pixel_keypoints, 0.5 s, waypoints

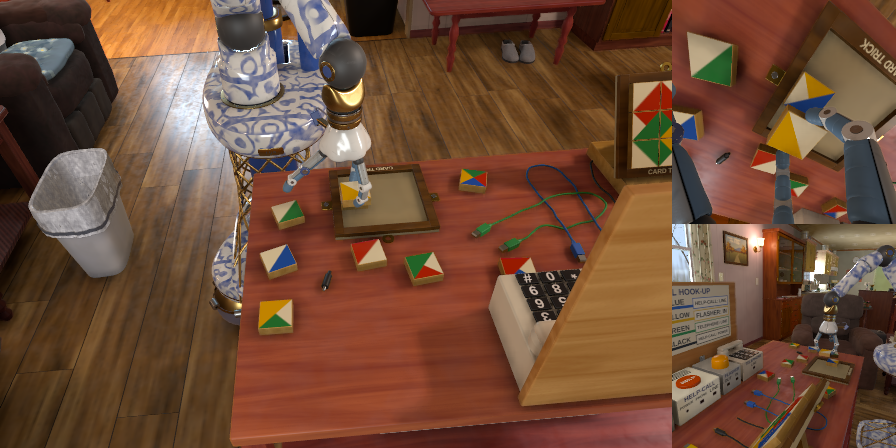R 20 -68 891, 4 72 69, 99 -10 4, 109, tips 0 -112 126, 33 17 148, -33 17 149. Base. Camera 1426, -4 -72 -69

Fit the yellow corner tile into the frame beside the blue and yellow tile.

R512347538498449502527402567t500501500i492499499m508499499 B500500500
